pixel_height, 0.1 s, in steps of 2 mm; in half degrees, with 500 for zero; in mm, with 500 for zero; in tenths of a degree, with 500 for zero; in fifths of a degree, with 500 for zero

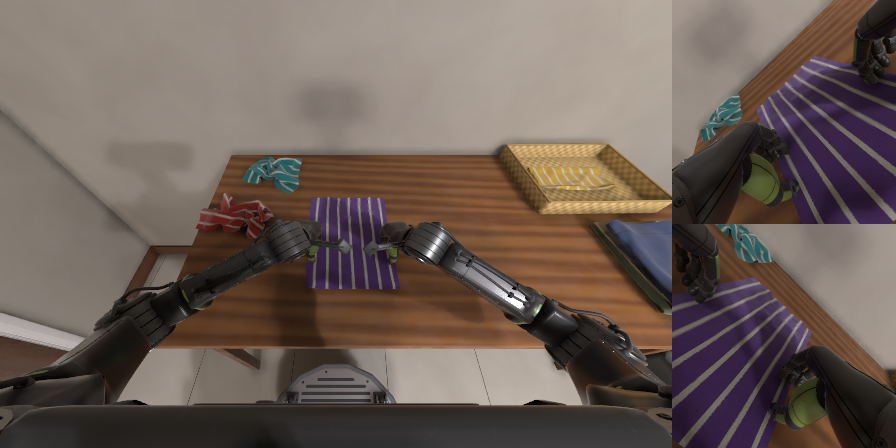R 142 573 349, 0 100 0, -13 0 99, 37, tips 15 21 125, 21 73 126, 4 73 126, -13 73 122, -28 75 110. L -59 569 352, 0 100 0, -12 0 -99, 37, tips 15 -21 125, 21 -73 125, 4 -73 126, -13 -74 121, -27 -75 110. Base. Head 0 52. Camera 1353, 0 79 62, 100 0 0

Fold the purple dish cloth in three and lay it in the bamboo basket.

R387251389500500500501t500500500l500500500 L314250391500500500501t500500500l500500500 E501500
